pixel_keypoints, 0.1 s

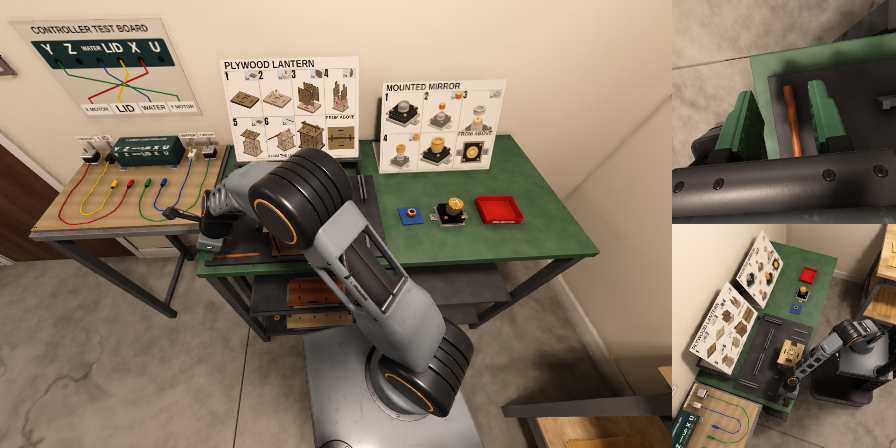R -348 64 709, -50 55 67, -8 -80 60, 40. Camera 679, 0 -60 -80

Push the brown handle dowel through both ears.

R378501513368546519371527504
